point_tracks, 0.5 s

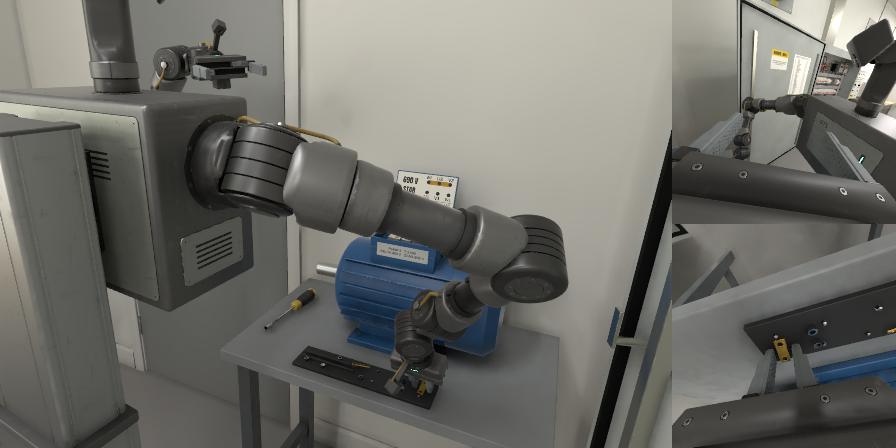R 193 356 1035, 21 70 68, -87 -18 46, 23. L -208 -315 961, 53 36 -77, -85 22 -48, 110. Base. Camera 701, 2 -94 -33
0: (416.7, 355.6, 0.953)
1: (431.1, 386.1, 1.025)
2: (412.6, 379.6, 1.045)
10: (215.3, 65.3, 1.053)
11: (203.3, 72.8, 0.929)
12: (263.3, 69.0, 0.992)
base: (0.000, 0.000, 0.000)

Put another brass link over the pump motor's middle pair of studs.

0: (417.0, 352.0, 0.950)
1: (428.4, 381.8, 1.025)
2: (415.8, 377.4, 1.038)
10: (215.4, 65.3, 1.053)
11: (203.4, 72.8, 0.929)
12: (263.5, 69.0, 0.992)
